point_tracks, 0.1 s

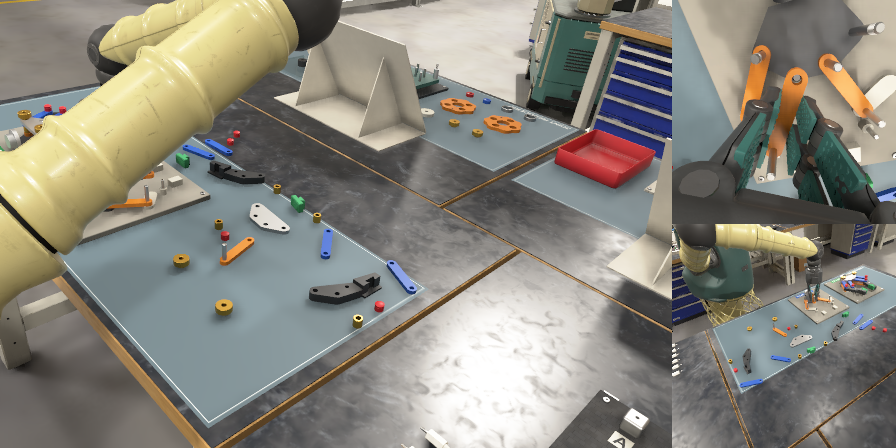R -404 -109 1156, -8 84 54, -24 -55 80, 17. Base. Camera 648, 9 -84 -54
0: (120.5, 109.2, 1.090)
1: (127.2, 171.7, 1.141)
2: (127.9, 162.7, 1.171)
base: (0.000, 0.000, 0.000)

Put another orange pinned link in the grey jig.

0: (121.0, 111.9, 1.093)
1: (127.8, 172.0, 1.150)
2: (128.2, 167.0, 1.167)
